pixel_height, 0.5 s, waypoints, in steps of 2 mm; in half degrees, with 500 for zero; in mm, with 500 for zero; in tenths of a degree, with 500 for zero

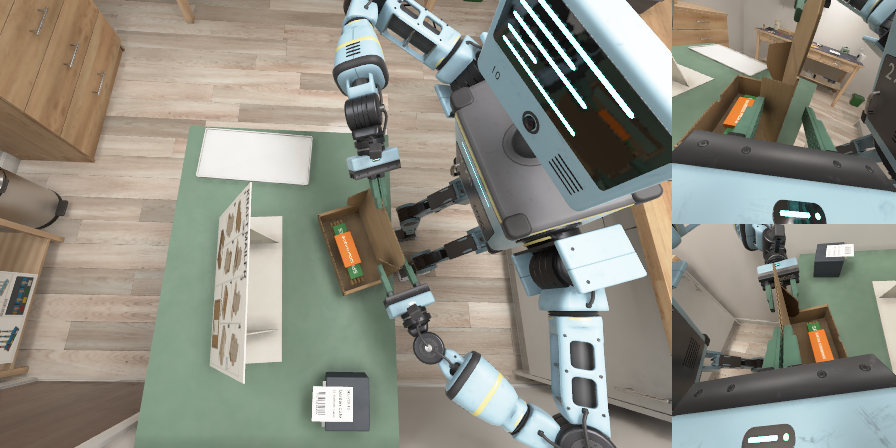R 144 679 254, 26 55 -80, -95 -2 -32, 2. L 188 780 119, -32 18 93, 95 -1 32, 54. Base. Camera 1770, 5 96 28, 100 -5 0

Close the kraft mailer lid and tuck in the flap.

R380202545500500500498 L392264495500500500460 B500500500
